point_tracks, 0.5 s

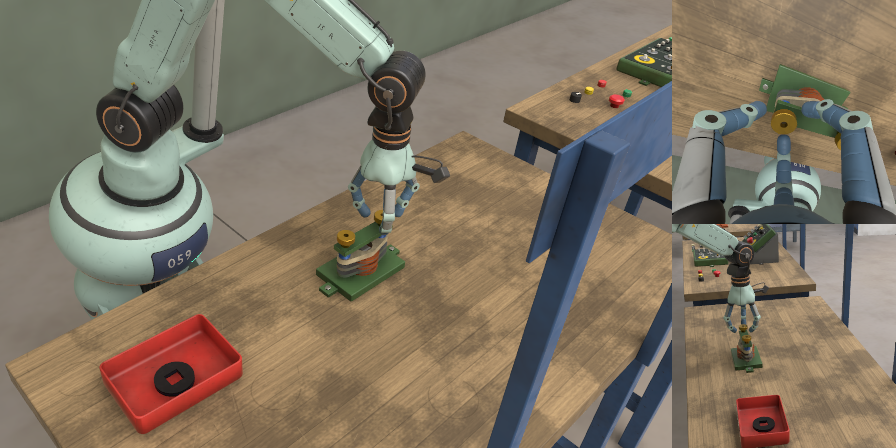R 81 -14 1144, -4 79 62, -84 31 -45, 47, tips 0 -31 146, 27 16 146, -27 16 146. Base. Camera 791, 5 -79 -61
0: (388.1, 155.5, 1.070)
1: (397.4, 208.8, 1.159)
2: (366.0, 220.5, 1.129)
3: (0.000, -0.031, 0.146)
4: (0.027, 0.016, 0.146)
5: (-0.027, 0.016, 0.146)
base: (0.000, 0.000, 0.000)

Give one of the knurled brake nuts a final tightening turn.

0: (389.2, 143.9, 1.056)
1: (398.3, 198.7, 1.145)
2: (367.0, 210.5, 1.115)
